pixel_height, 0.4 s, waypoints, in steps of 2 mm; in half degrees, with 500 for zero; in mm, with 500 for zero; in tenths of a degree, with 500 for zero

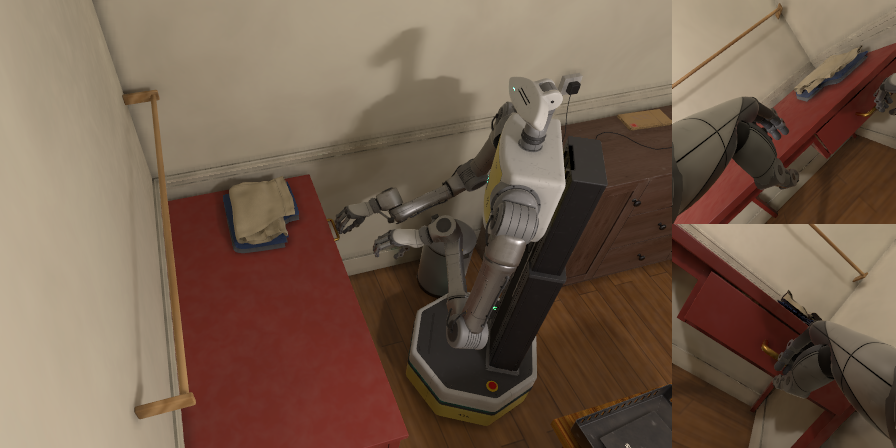R 36 1615 1444, -53 83 -16, -79 -56 -24, 7, tips 17 39 134, 25 62 135, 7 62 136, -12 63 131. L 184 1437 1185, -42 91 1, 91 42 -2, 58, tips 13 -14 134, 25 -88 135, 7 -88 135, -11 -89 131. Base. Camera 2328, 0 74 68, 100 0 0

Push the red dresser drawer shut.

R340230356500500500502t500500500i500500500m500503501r500500500 L386251445500500500501t500500500i500501500m500500500r500500500 B500500500
